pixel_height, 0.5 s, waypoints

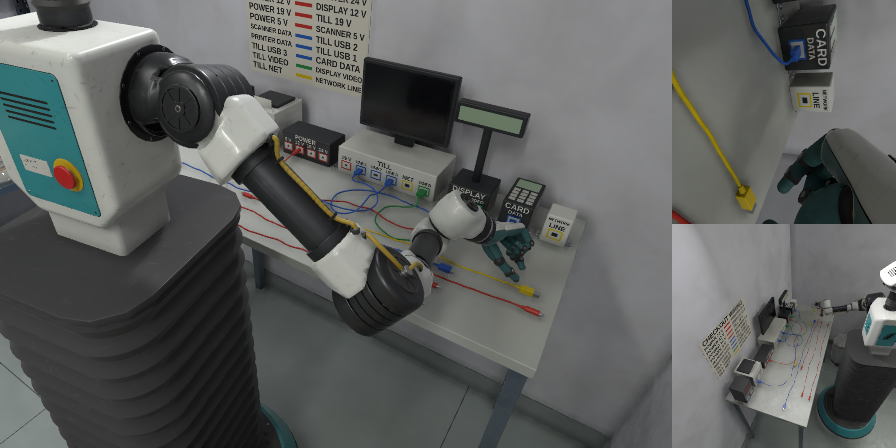R 400 634 723, 58 72 -38, 55 0 83, 15, tips 15 26 124, 15 68 126, 7 44 74, -10 40 66, -21 40 59. Base. Camera 695, 2 59 81, 100 -3 0

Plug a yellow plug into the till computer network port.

R524284016500501500498t500502500i500496500m500500500r500500500l499500499 B500500500
